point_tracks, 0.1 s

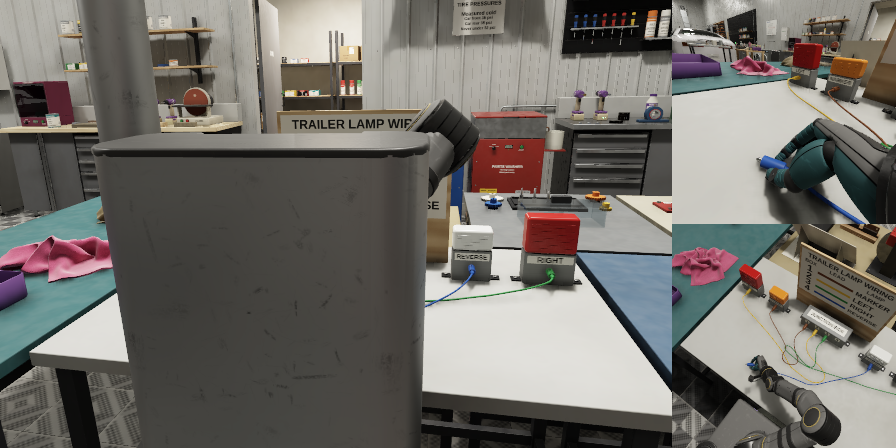R -190 199 931, -59 80 4, -30 -27 92, 4, tips 14 26 104, 13 49 105, 5 36 61. Base. Camera 463, -3 -96 -29
0: (272.8, 276.3, 0.926)
1: (236.9, 329.0, 0.920)
2: (235.5, 323.2, 0.942)
3: (0.014, 0.026, 0.104)
4: (0.013, 0.049, 0.105)
5: (0.005, 0.036, 0.061)
base: (0.000, 0.000, 0.000)

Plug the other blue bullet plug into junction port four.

0: (277.8, 262.5, 0.924)
1: (241.6, 314.5, 0.921)
2: (240.5, 310.0, 0.939)
3: (0.013, 0.036, 0.101)
4: (0.015, 0.039, 0.102)
5: (0.005, 0.036, 0.058)
